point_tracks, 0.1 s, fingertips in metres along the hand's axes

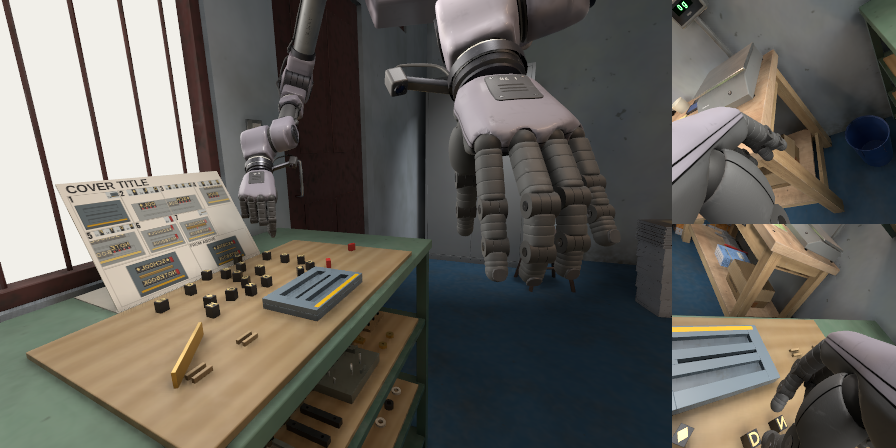R -148 16 714, 5 98 21, 15 20 -97, 9, tips 16 27 123, 22 59 123, 5 44 73, -11 40 65, -27 38 59. L 124 13 265, 5 98 21, 12 -21 97, 96, tips 15 12 123, 26 -105 124, 5 -106 125, -16 -106 122, -40 -102 103. Base. Camera 292, -5 -98 -21
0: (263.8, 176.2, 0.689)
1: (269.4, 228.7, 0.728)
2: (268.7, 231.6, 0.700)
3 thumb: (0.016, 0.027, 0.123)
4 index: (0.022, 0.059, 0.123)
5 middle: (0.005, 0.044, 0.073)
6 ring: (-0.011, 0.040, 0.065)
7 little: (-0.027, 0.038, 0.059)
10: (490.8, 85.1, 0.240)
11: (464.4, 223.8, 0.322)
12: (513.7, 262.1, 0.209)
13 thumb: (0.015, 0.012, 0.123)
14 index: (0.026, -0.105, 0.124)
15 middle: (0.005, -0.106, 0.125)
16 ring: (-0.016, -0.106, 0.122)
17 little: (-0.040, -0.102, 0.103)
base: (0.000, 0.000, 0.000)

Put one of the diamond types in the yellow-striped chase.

0: (277.9, 190.5, 0.712)
1: (282.4, 240.5, 0.753)
2: (282.8, 244.2, 0.721)
3 thumb: (0.015, 0.026, 0.124)
4 index: (0.022, 0.066, 0.125)
5 middle: (0.005, 0.044, 0.074)
6 ring: (-0.011, 0.040, 0.066)
7 little: (-0.027, 0.037, 0.060)
10: (490.9, 85.2, 0.240)
11: (464.5, 223.9, 0.322)
12: (513.8, 262.1, 0.209)
